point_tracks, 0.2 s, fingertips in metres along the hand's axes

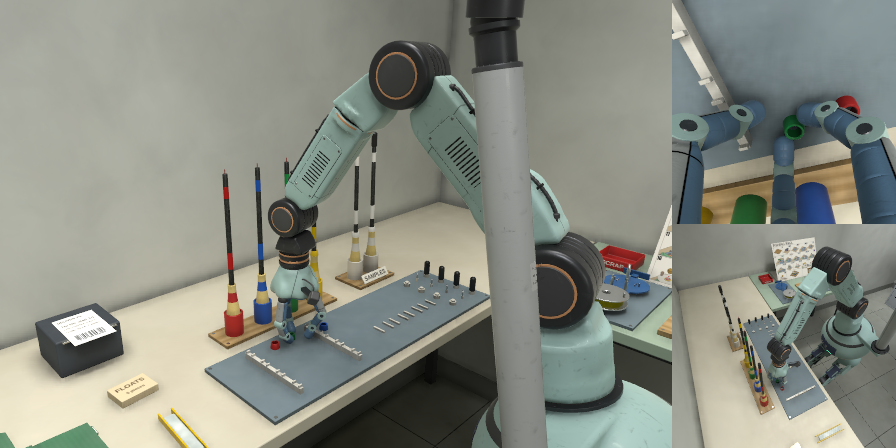R -83 219 1150, -1 95 33, -100 -2 4, 28, tips 0 -25 147, 18 10 148, -18 10 148. Base. Camera 603, 1 -94 -33
0: (293.5, 276.8, 1.111)
1: (306.2, 330.9, 1.149)
2: (282.7, 330.2, 1.151)
3 thumb: (0.000, -0.025, 0.147)
4 index: (0.018, 0.010, 0.148)
5 middle: (-0.018, 0.010, 0.148)
base: (0.000, 0.000, 0.000)

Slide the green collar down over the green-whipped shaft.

0: (293.5, 276.8, 1.111)
1: (305.0, 330.9, 1.149)
2: (283.9, 330.3, 1.151)
4 index: (0.015, 0.009, 0.148)
5 middle: (-0.015, 0.008, 0.148)
